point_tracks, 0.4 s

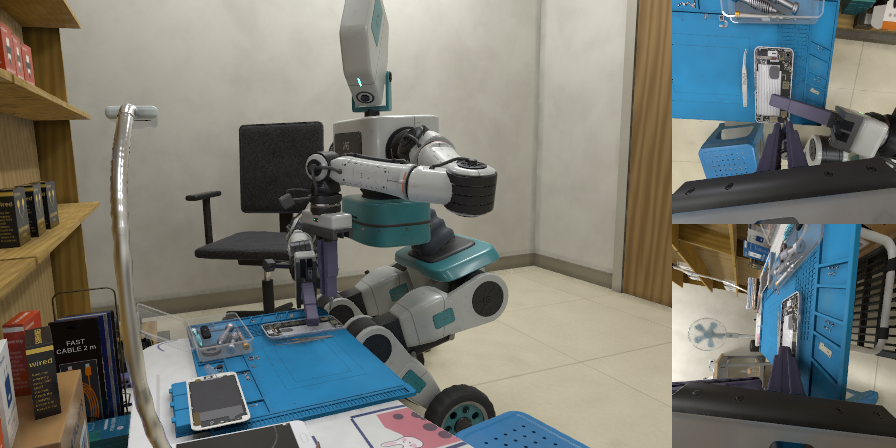R -49 197 1041, 15 48 -86, -2 88 48, 0. L -16 138 1063, 3 99 16, -53 -12 84, 9. Camera 373, -3 -99 -16
0: (305.7, 284.1, 1.144)
1: (311.4, 314.2, 1.036)
2: (311.4, 321.8, 1.046)
10: (325.6, 232.6, 1.044)
11: (324.1, 286.8, 1.075)
12: (331.2, 289.9, 1.051)

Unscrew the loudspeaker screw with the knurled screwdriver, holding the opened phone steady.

0: (305.7, 284.6, 1.145)
1: (311.4, 315.0, 1.036)
2: (311.5, 322.6, 1.046)
10: (326.2, 234.0, 1.048)
11: (325.8, 288.4, 1.076)
12: (330.8, 290.6, 1.058)
